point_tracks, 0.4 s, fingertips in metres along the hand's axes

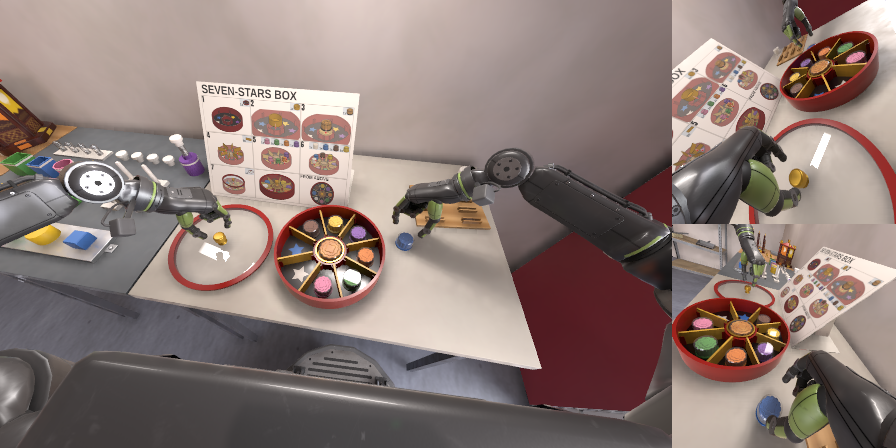R 177 5 542, -18 76 63, -81 -48 34, 33, tips 15 14 125, 15 80 125, 6 44 74, -9 40 66, -21 39 60. L -294 12 543, 2 60 80, -84 44 -32, 26, tips 15 -18 125, 15 -75 126, 6 -43 74, -10 -40 66, -21 -39 59. Base. Camera 505, 0 -60 -80
0: (430.3, 181.7, 0.467)
1: (418.3, 230.4, 0.533)
2: (398.2, 219.9, 0.551)
3 thumb: (0.015, 0.014, 0.125)
4 index: (0.015, 0.080, 0.125)
5 middle: (0.006, 0.044, 0.074)
6 ring: (-0.009, 0.040, 0.066)
7 little: (-0.021, 0.039, 0.060)
10: (186.8, 193.2, 0.447)
11: (204.2, 232.4, 0.536)
12: (223.2, 224.0, 0.550)
13 thumb: (0.015, -0.018, 0.125)
14 index: (0.015, -0.075, 0.126)
15 middle: (0.006, -0.043, 0.074)
16 ring: (-0.010, -0.040, 0.066)
17 little: (-0.021, -0.039, 0.059)
base: (0.000, 0.000, 0.000)

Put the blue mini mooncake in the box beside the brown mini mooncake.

0: (432.3, 184.8, 0.479)
1: (419.5, 233.2, 0.541)
2: (399.7, 222.4, 0.559)
10: (186.8, 193.2, 0.447)
11: (204.2, 232.4, 0.536)
12: (223.1, 223.9, 0.551)
14 index: (0.015, -0.074, 0.126)
16 ring: (-0.010, -0.041, 0.065)
17 little: (-0.021, -0.040, 0.059)
